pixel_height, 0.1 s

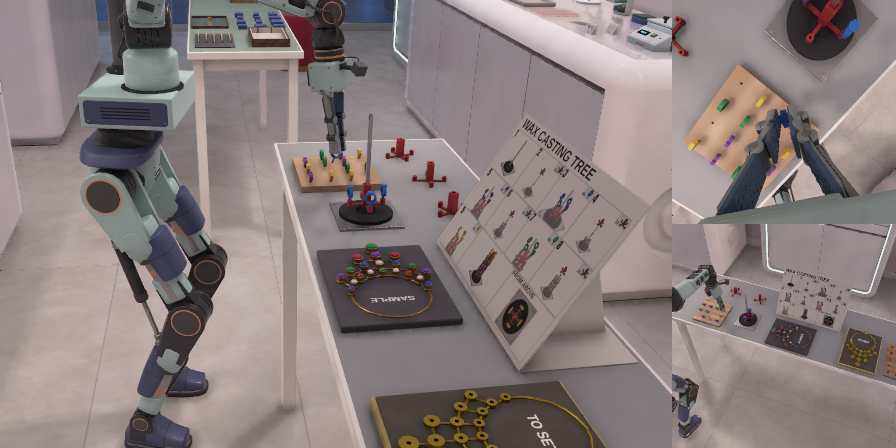R 19 545 1550, 12 99 -9, -44 -3 -90, 13. Base. Camera 658, 1 43 90, 100 -3 0

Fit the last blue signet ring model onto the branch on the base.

R342147113502482493498 B500500500
